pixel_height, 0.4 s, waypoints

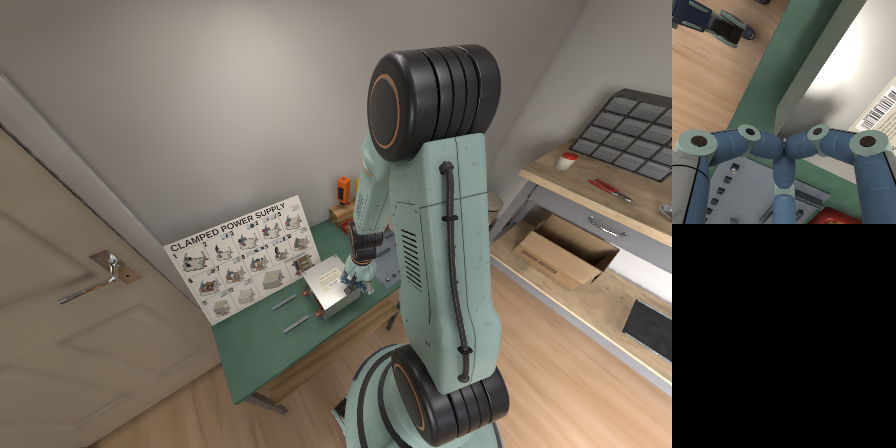R 72 671 357, 1 100 -1, -56 1 83, 4, tips 0 -9 132, 8 5 132, -9 5 132. Base. Camera 769, 0 73 68, 100 0 0

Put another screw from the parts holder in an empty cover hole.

R357284095500500500496t500503498i497498497m504498497
